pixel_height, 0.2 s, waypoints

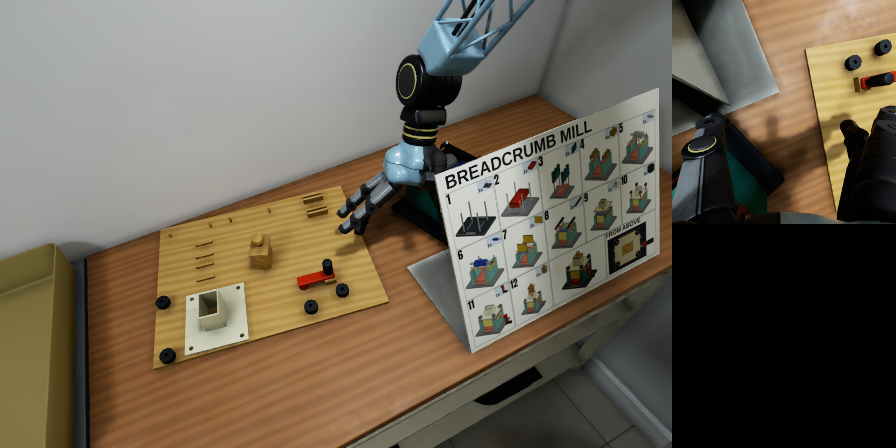R 92 586 510, -13 93 -34, -99 -13 1, 152, tips 0 -93 176, 30 122 159, 0 90 178, -30 125 157. Base. Camera 653, -6 74 67, 100 8 0

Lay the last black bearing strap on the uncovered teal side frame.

R404229057500499501500t500500500i500504496m500500500r500500500
